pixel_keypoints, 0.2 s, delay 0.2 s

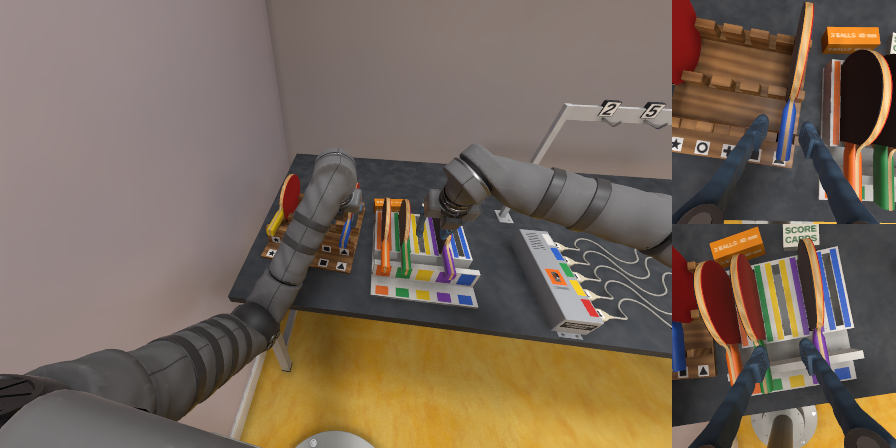R 244 18 655, 6 40 92, 99 12 -12, 42. L 21 -13 730, 9 33 94, 98 16 -15, 42. Camera 1430, 0 -71 -70

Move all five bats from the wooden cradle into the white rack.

R555453540538486534561491532 L465448520484481515464476515
